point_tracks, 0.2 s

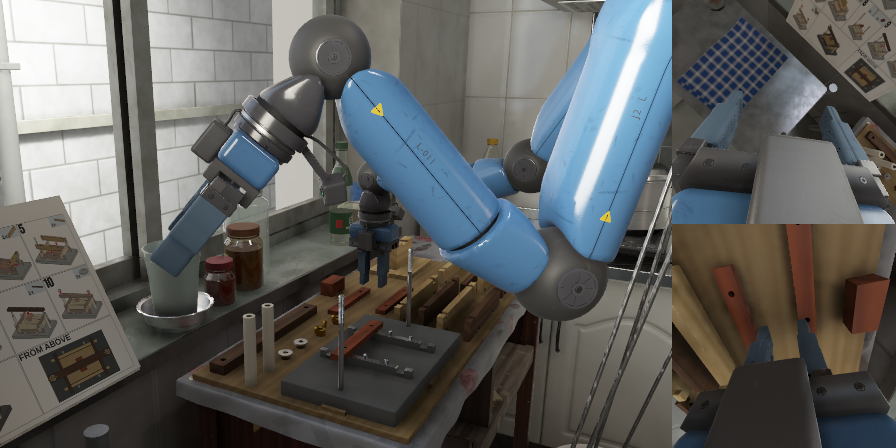R 81 119 1334, 0 97 24, -88 -12 46, 32. L -150 16 591, -65 75 12, -11 -24 96, 94. Base. Camera 496, 1 -97 -24
0: (373.3, 224.3, 1.305)
1: (383.3, 280.2, 1.322)
2: (361.5, 276.4, 1.346)
10: (257.7, 143.7, 0.577)
11: (185.9, 225.5, 0.646)
12: (169.7, 257.9, 0.536)
base: (0.000, 0.000, 0.000)

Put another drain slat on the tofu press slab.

0: (371.7, 222.9, 1.301)
1: (381.8, 278.9, 1.318)
2: (360.0, 275.1, 1.342)
10: (257.7, 143.7, 0.577)
11: (185.9, 225.5, 0.646)
12: (169.6, 257.8, 0.536)
